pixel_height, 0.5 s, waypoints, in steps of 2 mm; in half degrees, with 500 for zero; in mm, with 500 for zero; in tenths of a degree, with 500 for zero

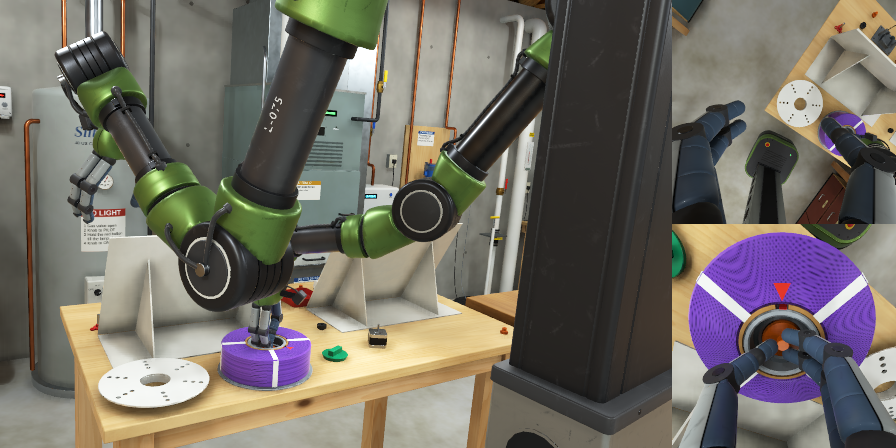R -114 458 1106, -1 100 1, -36 1 -93, 3, tips 0 -15 145, 12 6 147, -12 5 146. L -350 151 883, -25 94 23, 47 -9 88, 84, tips 0 51 146, 12 -50 147, -12 -50 147. Base. Camera 1379, 1 17 98, 100 -7 0

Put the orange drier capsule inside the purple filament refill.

R266336466500500500510t500494500i500505500m500506500 L133252569503494496501t500501500i500500500m500500500 B500500500
